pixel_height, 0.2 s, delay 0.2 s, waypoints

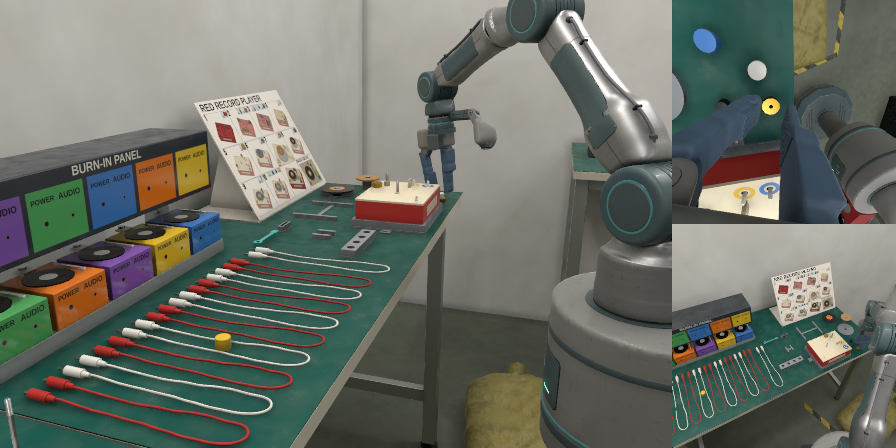R 272 339 1449, 11 99 -10, 76 -15 -64, 29. Base. Camera 382, 0 29 96, 100 1 0

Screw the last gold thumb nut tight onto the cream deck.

R445188039500500500505 B500500500
